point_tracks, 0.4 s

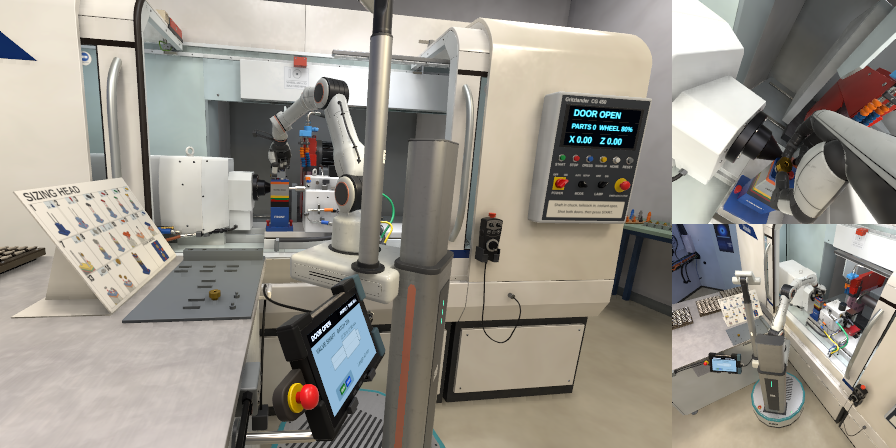R -310 -227 1618, -9 97 22, -17 -23 96, 11, tips 22 42 155, 25 85 157, 9 63 99, -14 59 88, -30 58 79. Base. Camera 1273, 4 -98 -20
0: (273.8, 152.9, 1.592)
1: (272.6, 177.8, 1.603)
2: (272.7, 177.2, 1.633)
3: (0.022, 0.042, 0.155)
4: (0.025, 0.085, 0.157)
5: (0.009, 0.063, 0.099)
6: (-0.014, 0.059, 0.088)
7: (-0.030, 0.058, 0.079)
base: (0.000, 0.000, 0.000)

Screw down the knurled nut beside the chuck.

0: (273.7, 152.8, 1.591)
1: (272.5, 177.8, 1.601)
2: (272.5, 177.1, 1.634)
3: (0.013, 0.041, 0.155)
4: (0.035, 0.088, 0.157)
